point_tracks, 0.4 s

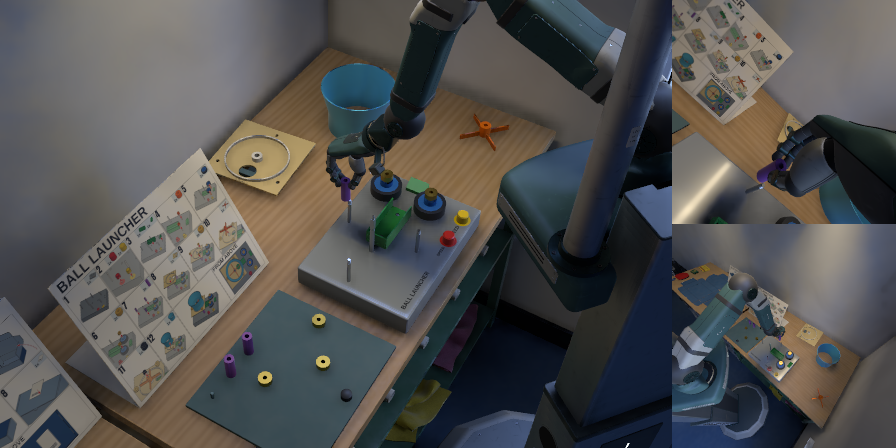R 19 -88 1727, 0 67 74, -86 -39 34, 11, tips 15 32 124, 24 58 125, 6 59 125. Base. Camera 2249, 0 -68 -74
0: (345.3, 136.2, 1.638)
1: (351.2, 182.9, 1.722)
2: (338.0, 177.2, 1.732)
3: (0.015, 0.032, 0.124)
4: (0.024, 0.058, 0.125)
5: (0.006, 0.059, 0.125)
base: (0.000, 0.000, 0.000)

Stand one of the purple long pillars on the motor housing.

0: (350.3, 136.5, 1.661)
1: (353.4, 181.7, 1.746)
2: (345.2, 177.9, 1.753)
3: (0.017, 0.044, 0.121)
4: (0.023, 0.053, 0.123)
5: (0.006, 0.052, 0.122)
